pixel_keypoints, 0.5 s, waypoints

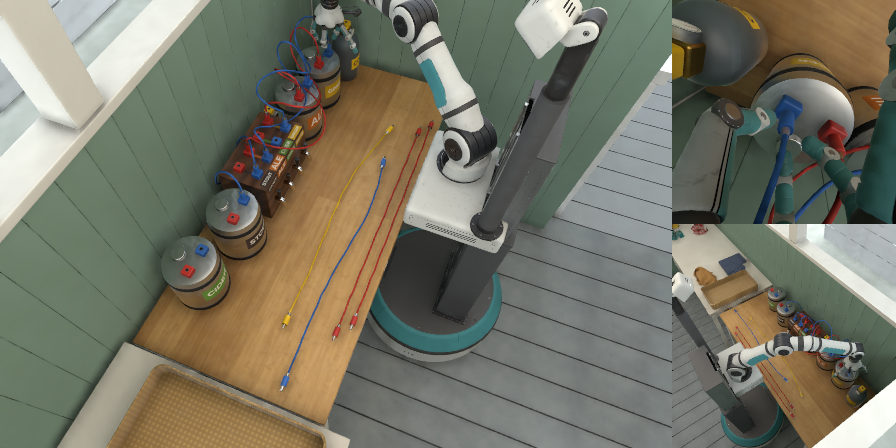R -29 -669 1731, -5 45 89, -79 53 -31, 37, tips 0 -26 146, 112 -36 129, 15 22 146, -16 22 147, -93 -30 143. Base. Camera 1395, 0 -51 -86

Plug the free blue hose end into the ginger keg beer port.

R492182500494221498488226502t500516501i476507515m492489501r508488500l526508509
